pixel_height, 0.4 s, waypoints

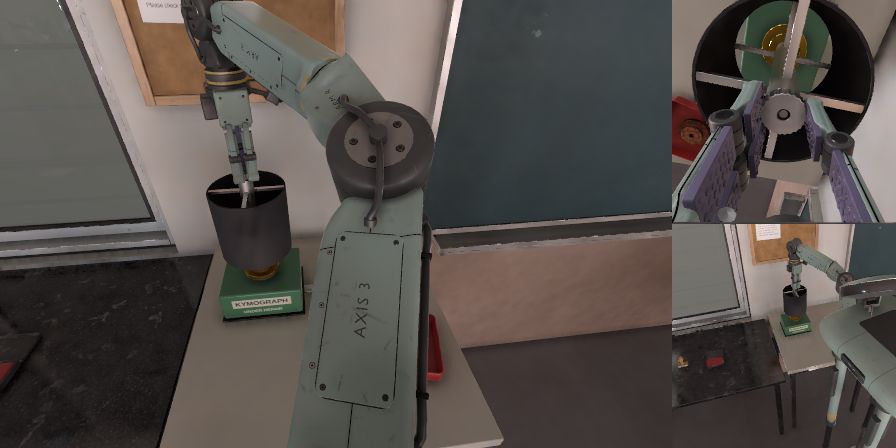R -174 269 546, 0 100 0, -34 0 94, 29. Base. Camera 614, 0 59 81, 100 0 0

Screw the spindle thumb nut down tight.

R242167345500537500491 B500500500
